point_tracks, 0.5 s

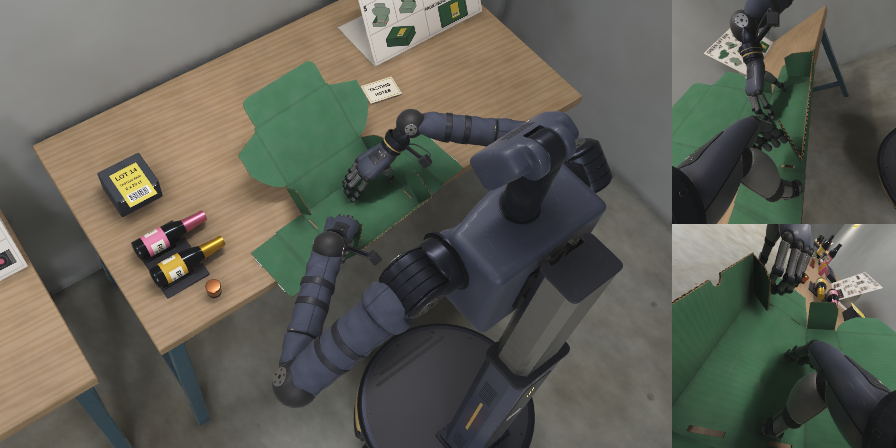R 92 -94 2055, -7 52 85, -85 41 -32, 96, tips 16 -11 122, 21 104 125, 4 106 126, -12 107 121, -28 103 103. L 27 54 1914, -1 45 89, -30 85 -43, 60, tips 15 -9 125, 21 -83 125, 4 -84 125, -13 -85 121, -27 -87 109. Base. Camera 2502, 4 -52 -86
0: (374.7, 160.8, 1.953)
1: (387.9, 178.9, 2.074)
2: (351.3, 196.3, 2.036)
3: (0.016, -0.011, 0.122)
4: (0.021, 0.104, 0.125)
5: (0.004, 0.106, 0.126)
6: (-0.012, 0.107, 0.121)
7: (-0.028, 0.103, 0.103)
10: (347.1, 223.1, 1.806)
11: (341.1, 258.8, 1.896)
12: (350.4, 230.9, 1.931)
13: (0.015, -0.009, 0.125)
14: (0.021, -0.083, 0.125)
15: (0.004, -0.084, 0.125)
16: (-0.013, -0.085, 0.121)
17: (-0.027, -0.087, 0.109)
base: (0.000, 0.000, 0.000)

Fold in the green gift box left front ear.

0: (373.9, 163.1, 1.961)
1: (388.3, 180.7, 2.081)
2: (351.7, 198.5, 2.046)
3: (0.016, -0.008, 0.123)
4: (0.021, 0.106, 0.125)
5: (0.003, 0.105, 0.127)
7: (-0.028, 0.104, 0.102)
10: (351.2, 223.1, 1.817)
11: (342.6, 257.6, 1.908)
12: (359.0, 232.2, 1.939)
14: (0.021, -0.085, 0.126)
17: (-0.028, -0.087, 0.109)
